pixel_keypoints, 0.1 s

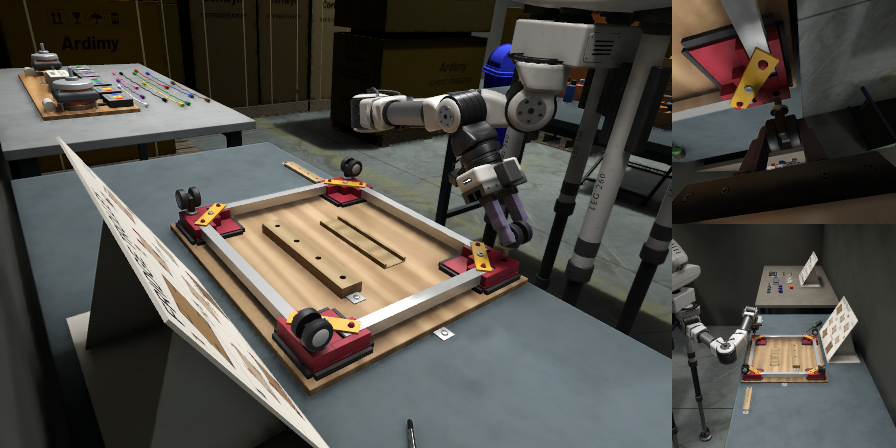R 295 16 745, 36 92 -14, 81 -24 54, 37. Base. Camera 420, 5 -89 -45

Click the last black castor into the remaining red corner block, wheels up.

R647417503668522506685511499 B500500500
